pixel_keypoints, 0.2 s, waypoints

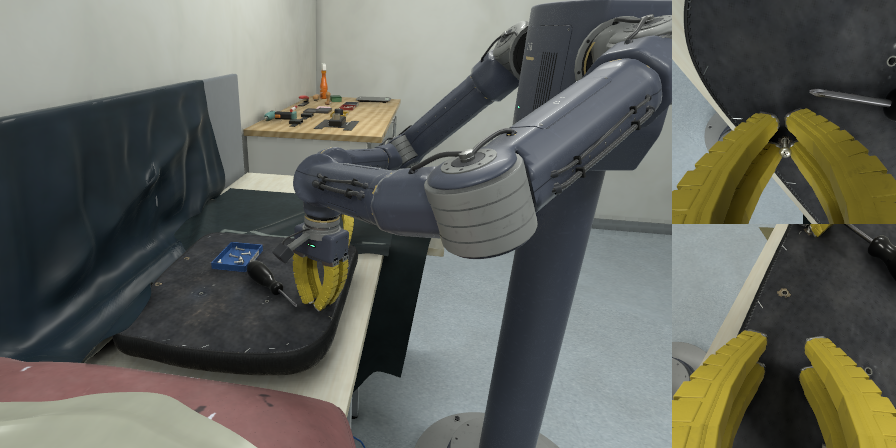R -8 57 1061, 1 89 -46, -100 -2 -5, 31. L -33 150 868, -5 93 35, -80 -25 55, 5. Camera 563, 1 -92 -39

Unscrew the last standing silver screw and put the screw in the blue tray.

R495472502505538502487538503 L487529496481617482496613508
